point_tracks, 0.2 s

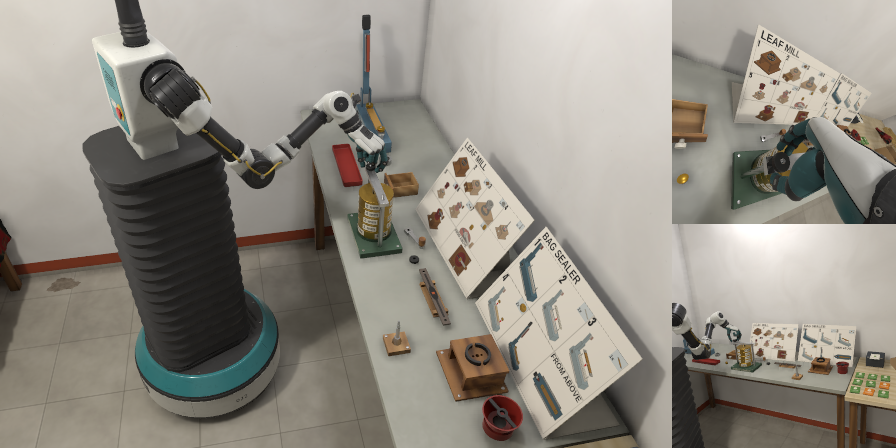R 108 -181 1754, 0 77 64, 92 26 -31, 33, tips 14 22 124, 24 70 125, 6 71 125, -9 40 61, -21 40 55. Base. Camera 1215, 0 -76 -65
0: (371.5, 130.5, 1.676)
1: (361.9, 162.5, 1.762)
2: (378.1, 166.3, 1.745)
3: (0.014, 0.022, 0.124)
4: (0.024, 0.070, 0.125)
5: (0.006, 0.071, 0.125)
6: (-0.009, 0.040, 0.061)
7: (-0.021, 0.040, 0.055)
base: (0.000, 0.000, 0.000)

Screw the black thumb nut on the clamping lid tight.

0: (371.4, 130.4, 1.674)
1: (360.8, 164.9, 1.749)
2: (379.1, 163.6, 1.754)
3: (0.015, 0.021, 0.124)
4: (0.024, 0.074, 0.125)
5: (0.006, 0.074, 0.126)
6: (-0.010, 0.041, 0.064)
7: (-0.021, 0.040, 0.056)
